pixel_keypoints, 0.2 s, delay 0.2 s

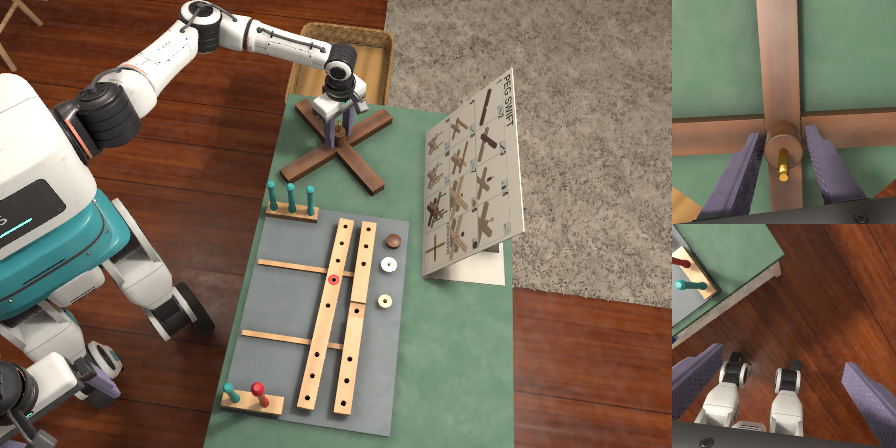R -391 286 795, -2 47 88, -78 55 -31, 128. L 6 -224 1390, -2 47 88, -74 58 -33, 47. Base. Camera 1172, 2 -47 -88

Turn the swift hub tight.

R195768500 L502321500495382497507355502
